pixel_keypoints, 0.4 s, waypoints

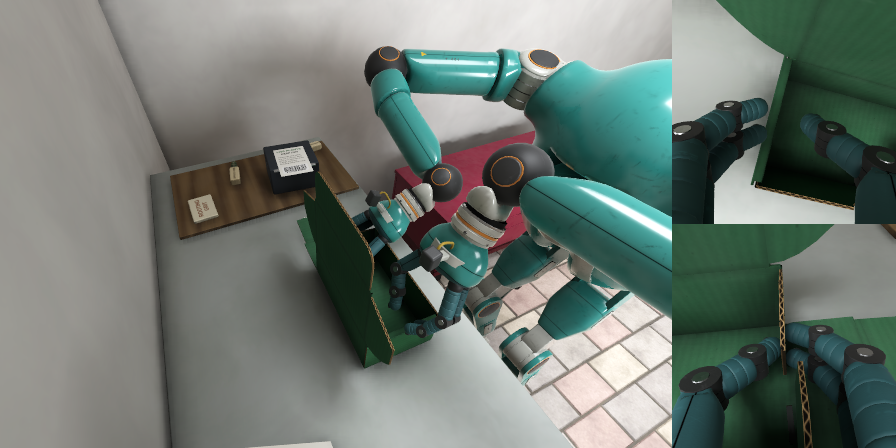R 9 57 652, -81 57 17, -33 -67 67, 1, tips 0 -10 145, 12 8 147, -12 8 147. L 103 128 478, -44 79 43, -57 -62 55, 25, tips 0 22 146, 12 -20 147, -12 -21 147. Base. Camera 530, 0 -72 -70

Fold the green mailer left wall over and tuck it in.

R554489498507552485500527511t500485500i500512500m500513500 L609504512562594510587613539t500500500i500500500m500500500 B500500500
